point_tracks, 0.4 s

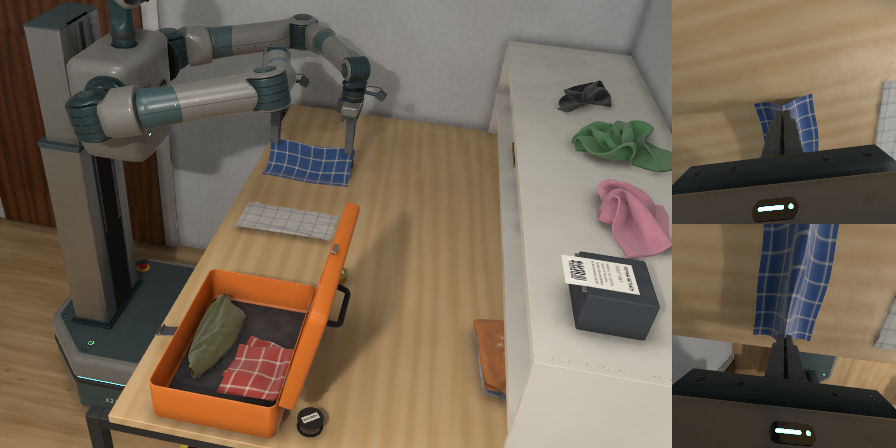R -188 -270 2070, -6 82 57, -19 55 -81, 3. L 40 -233 2042, -7 82 57, -19 55 -81, 3. Base. Camera 1068, 6 -82 -57
0: (275.3, 101.6, 2.001)
1: (275.9, 135.4, 2.079)
2: (274.0, 138.6, 2.060)
10: (351.1, 112.2, 1.973)
11: (347.2, 149.4, 2.033)
12: (348.5, 146.0, 2.051)
base: (0.000, 0.000, 0.000)

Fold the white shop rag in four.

0: (273.9, 90.3, 1.969)
1: (274.5, 124.7, 2.048)
2: (272.4, 128.4, 2.027)
10: (352.1, 100.9, 1.942)
11: (348.0, 139.2, 2.000)
12: (349.5, 135.4, 2.021)
